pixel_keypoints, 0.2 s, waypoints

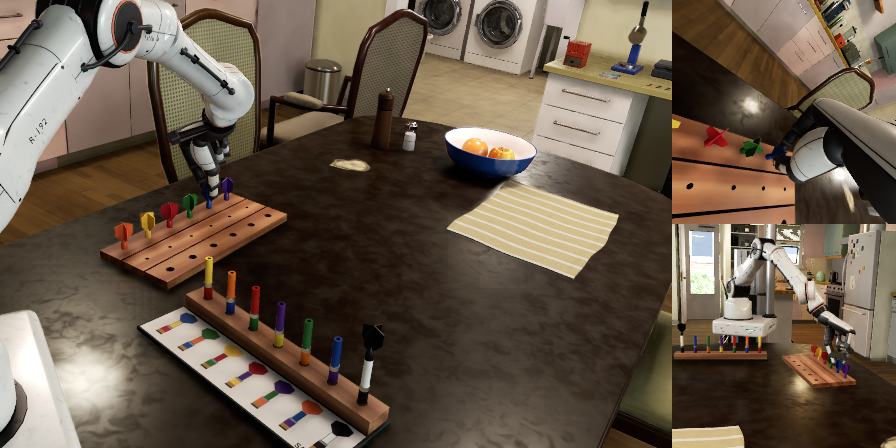R -273 -78 1416, 9 81 58, -61 -41 67, 0, tips 22 53 176, 23 77 177, 9 62 99, -14 57 89, -30 57 80. Camera 659, 11 -89 -45

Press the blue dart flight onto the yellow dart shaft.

R361371500376448498370441501t504531487i506470486m500500497r500500496l500501497
